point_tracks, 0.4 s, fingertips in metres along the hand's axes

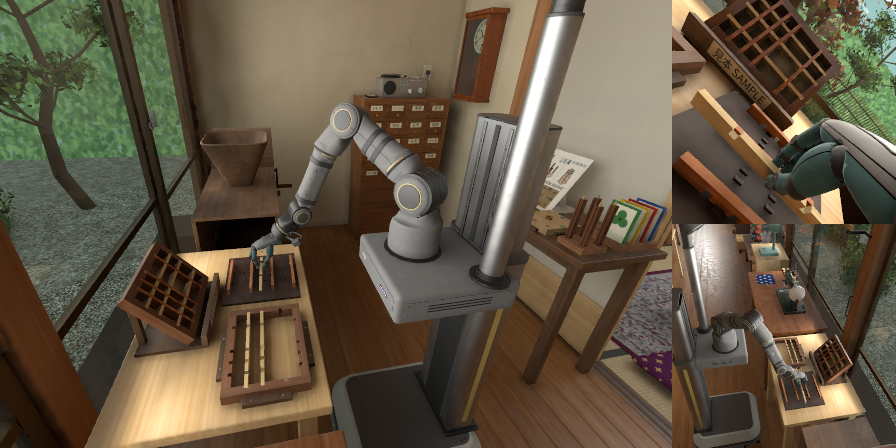R -240 131 1042, -16 89 43, -97 -5 -24, 6, tips 13 31 105, 18 49 105, 3 49 106. Base. Camera 649, 2 -89 -45
0: (262.8, 230.8, 0.991)
1: (264.5, 263.6, 1.045)
2: (256.4, 263.4, 1.039)
3 thumb: (0.013, 0.031, 0.105)
4 index: (0.018, 0.049, 0.105)
5 middle: (0.003, 0.049, 0.106)
base: (0.000, 0.000, 0.000)

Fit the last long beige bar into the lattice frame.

0: (263.0, 229.3, 0.985)
1: (264.2, 262.4, 1.039)
2: (257.2, 262.2, 1.034)
3 thumb: (0.013, 0.033, 0.104)
4 index: (0.017, 0.048, 0.105)
5 middle: (0.003, 0.048, 0.106)
